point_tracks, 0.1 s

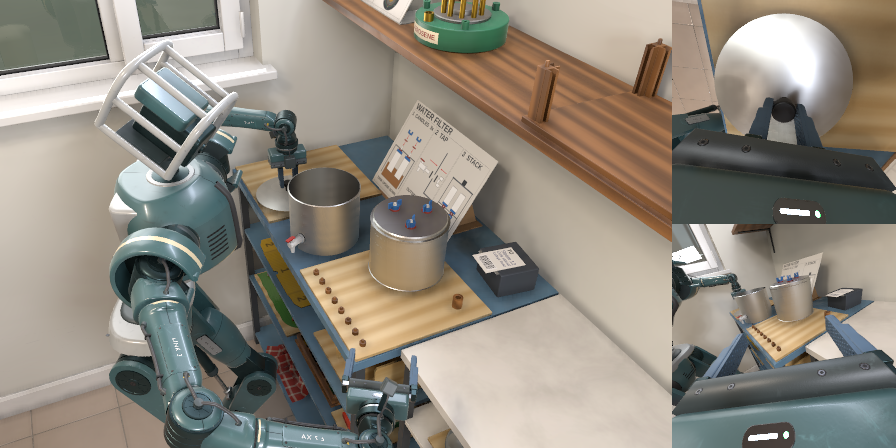R 91 264 1221, 15 -58 80, 99 9 -12, 109. L -149 -130 1961, -1 80 60, 96 -17 24, 30. Base. Camera 1108, 0 -81 -59
0: (375.6, 409.0, 1.125)
1: (348.9, 354.7, 1.229)
2: (414.8, 362.5, 1.214)
10: (285.9, 148.3, 1.888)
11: (295.2, 180.4, 1.967)
12: (279.5, 182.9, 1.955)
base: (0.000, 0.000, 0.000)

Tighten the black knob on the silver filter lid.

0: (375.7, 408.8, 1.126)
1: (348.9, 354.6, 1.230)
2: (414.8, 362.4, 1.214)
10: (286.2, 149.2, 1.890)
11: (293.8, 183.6, 1.958)
12: (280.9, 181.6, 1.965)
